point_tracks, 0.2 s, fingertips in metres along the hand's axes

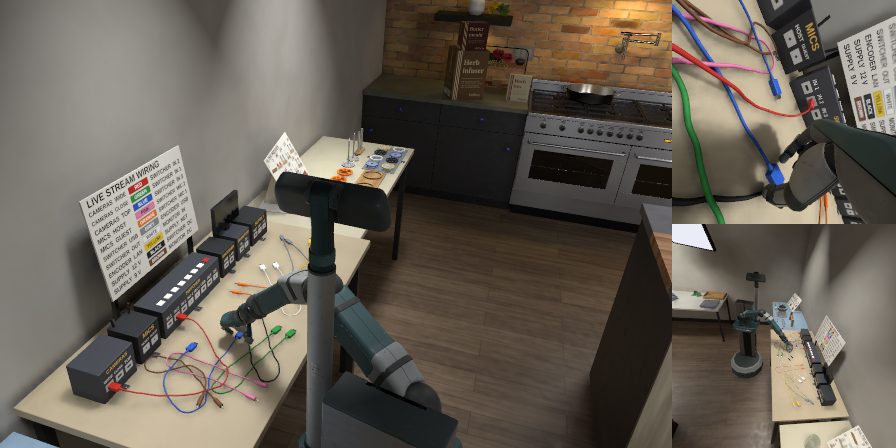R -321 358 1782, 10 60 79, -95 -18 26, 22, tips 15 21 124, 16 72 125, 6 43 74. Base. Camera 2043, 3 -88 -48
0: (227.6, 315.1, 1.687)
1: (242.7, 333.8, 1.777)
2: (231.3, 330.8, 1.788)
3 thumb: (0.015, 0.021, 0.124)
4 index: (0.016, 0.072, 0.125)
5 middle: (0.006, 0.043, 0.074)
base: (0.000, 0.000, 0.000)

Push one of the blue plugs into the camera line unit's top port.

0: (228.1, 315.7, 1.689)
1: (243.1, 334.3, 1.779)
2: (231.6, 331.3, 1.790)
3 thumb: (0.016, 0.021, 0.124)
5 middle: (0.006, 0.043, 0.073)
